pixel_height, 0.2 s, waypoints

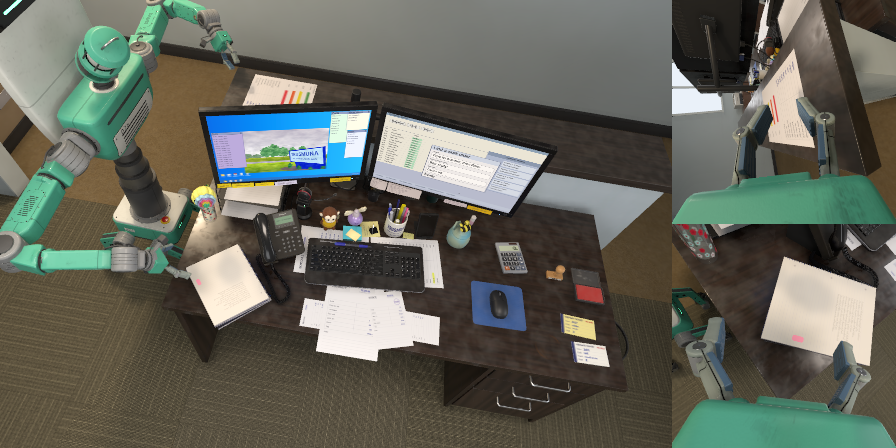R -434 1418 768, 55 73 40, 59 0 -80, 116. L -338 1246 1619, 52 44 -73, -55 83 10, 33. Base. Camera 1565, 6 83 55, 100 -7 0

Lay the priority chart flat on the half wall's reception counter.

R180260147500500500501 L231055357500500500531 B500500500
